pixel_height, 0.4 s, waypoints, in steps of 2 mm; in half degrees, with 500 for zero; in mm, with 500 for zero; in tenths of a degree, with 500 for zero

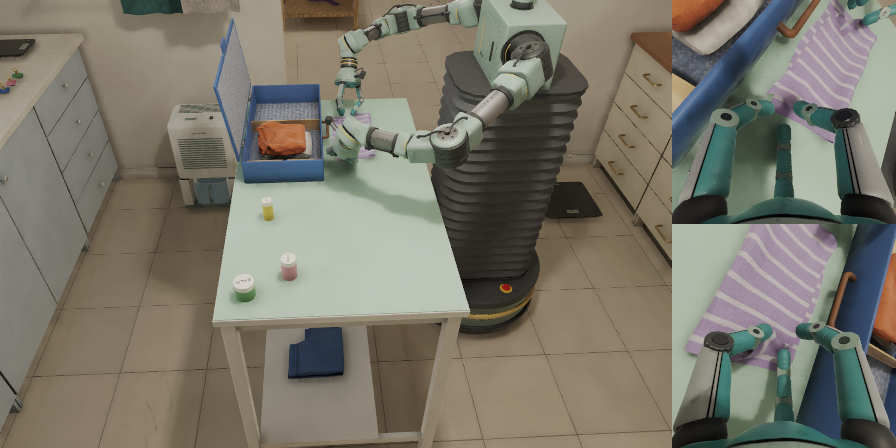R 30 967 1707, -8 77 -63, -100 -9 1, 32, tips 0 -24 147, 21 12 147, -21 12 147. L 19 974 1458, -10 73 68, 35 -61 71, 26, tips 0 21 147, 18 -11 147, -18 -10 147. Base. Camera 1855, 0 66 75, 100 1 0

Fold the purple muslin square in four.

R352117443501509497501t500499501i501501500m499500500 L346148451493520518501t500501501i500500500m500500500 B500500500
